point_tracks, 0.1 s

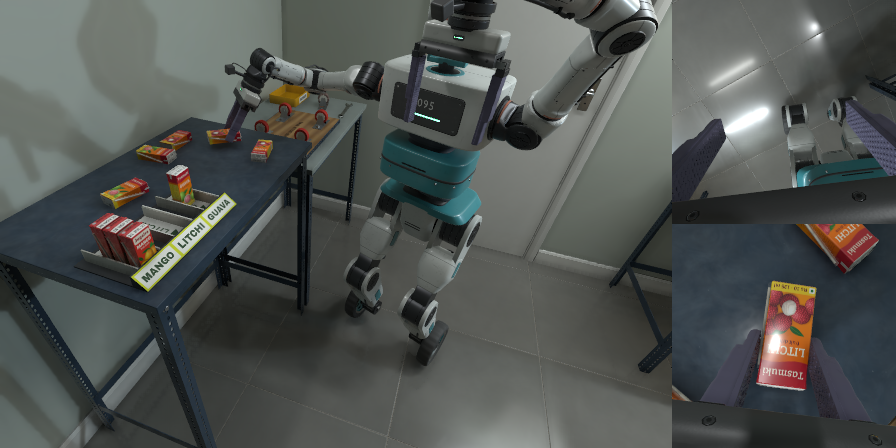R -358 -299 1225, -52 78 36, -39 -59 71, 49. L 198 -184 687, -7 79 61, -78 -42 46, 128. Base. Camera 573, 6 -79 -61
0: (242.7, 100.9, 1.181)
1: (229.3, 137.6, 1.200)
2: (225.5, 128.9, 1.249)
10: (458.6, 55.8, 0.614)
11: (406.7, 113.1, 0.721)
12: (479.3, 136.8, 0.653)
base: (0.000, 0.000, 0.000)

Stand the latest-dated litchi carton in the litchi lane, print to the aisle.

0: (243.7, 97.4, 1.143)
1: (231.1, 135.7, 1.168)
2: (224.1, 125.5, 1.207)
10: (458.8, 55.9, 0.614)
11: (406.8, 113.2, 0.721)
12: (479.5, 137.0, 0.652)
